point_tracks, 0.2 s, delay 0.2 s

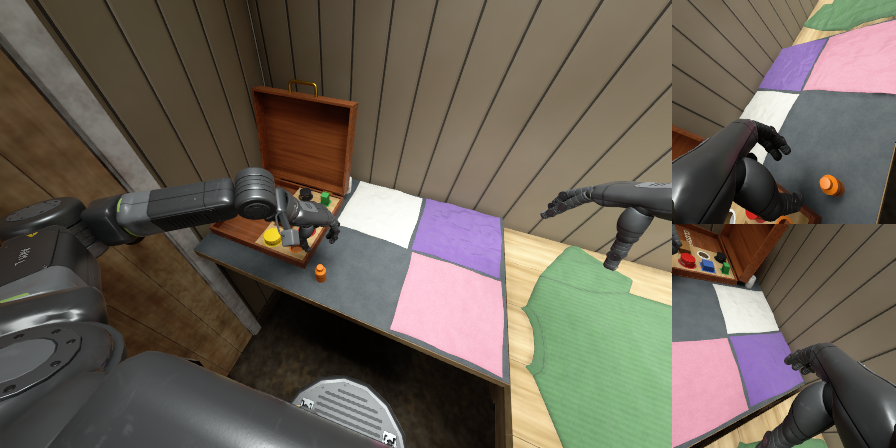R 426 20 417, 0 66 75, -29 -72 63, 96, tips 15 -12 123, 21 106 124, 4 106 125, -13 107 122, -28 104 102. L -42 46 588, 0 66 75, -87 38 -33, 48, tips 15 -15 125, 23 -78 125, 6 -78 125, -10 -40 66, -22 -39 60. Base. Head 18 48. Camera 1431, 0 -66 -75
0: (643.7, 180.5, 0.327)
1: (610.9, 261.8, 0.381)
2: (549.0, 211.9, 0.454)
3: (0.015, -0.012, 0.123)
4: (0.021, 0.106, 0.124)
5: (0.004, 0.106, 0.125)
6: (-0.013, 0.107, 0.122)
7: (-0.028, 0.104, 0.102)
10: (314.9, 207.2, 0.498)
11: (305.8, 247.0, 0.577)
12: (330.1, 236.0, 0.599)
13: (0.015, -0.015, 0.125)
14: (0.023, -0.078, 0.125)
15: (0.006, -0.078, 0.125)
16: (-0.010, -0.040, 0.066)
17: (-0.022, -0.039, 0.060)
base: (0.000, 0.000, 0.000)
head: (0.316, 0.839)

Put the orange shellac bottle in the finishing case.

0: (643.8, 180.6, 0.327)
1: (611.1, 262.0, 0.380)
2: (549.0, 212.0, 0.454)
10: (316.2, 231.4, 0.522)
11: (307.0, 266.0, 0.602)
12: (330.9, 255.8, 0.622)
17: (-0.021, -0.039, 0.060)
